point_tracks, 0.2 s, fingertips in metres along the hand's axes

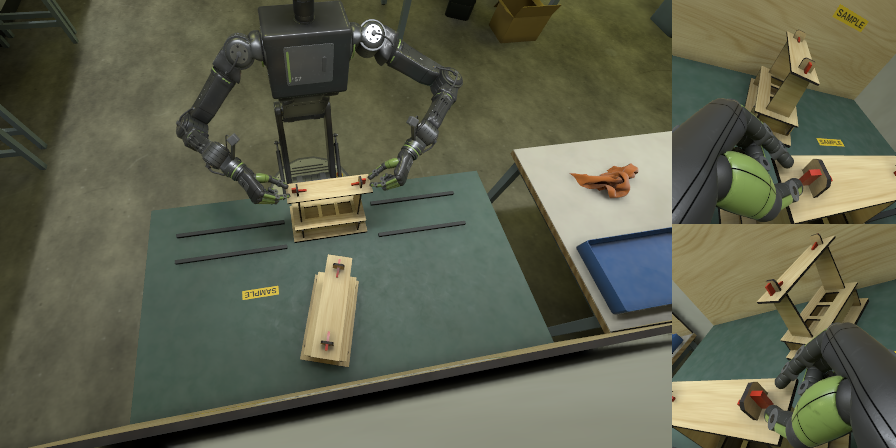R -155 -101 955, 87 7 48, 17 88 -44, 8, tips 14 30 124, 16 64 126, 6 44 74, -10 41 64, -22 40 58. L 116 -137 985, -90 31 29, -17 -88 44, 3, tips 15 -33 124, 16 -60 125, 6 -44 74, -10 -40 65, -22 -39 59. Base. Camera 1050, 4 -45 -89
0: (244.2, 184.8, 0.897)
1: (283.6, 186.1, 0.961)
2: (284.5, 193.9, 0.948)
3 thumb: (0.014, 0.030, 0.124)
4 index: (0.016, 0.064, 0.126)
5 middle: (0.006, 0.044, 0.074)
6 ring: (-0.010, 0.041, 0.064)
7 little: (-0.022, 0.040, 0.058)
10: (408.9, 165.4, 0.950)
11: (371.0, 176.4, 0.990)
12: (372.7, 182.5, 0.980)
13 thumb: (0.015, -0.033, 0.124)
14 index: (0.016, -0.060, 0.125)
15 middle: (0.006, -0.044, 0.074)
16 ring: (-0.010, -0.040, 0.065)
17 little: (-0.022, -0.039, 0.059)
base: (0.000, 0.000, 0.000)

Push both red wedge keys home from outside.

0: (236.2, 184.4, 0.888)
1: (276.2, 183.3, 0.957)
2: (277.6, 196.2, 0.936)
3 thumb: (0.015, 0.018, 0.125)
4 index: (0.015, 0.076, 0.126)
6 ring: (-0.010, 0.041, 0.066)
7 little: (-0.022, 0.040, 0.059)
10: (416.7, 163.0, 0.946)
11: (377.6, 171.5, 0.990)
12: (380.8, 182.9, 0.971)
13 thumb: (0.015, -0.019, 0.124)
14 index: (0.015, -0.074, 0.125)
16 ring: (-0.010, -0.041, 0.065)
17 little: (-0.021, -0.039, 0.059)
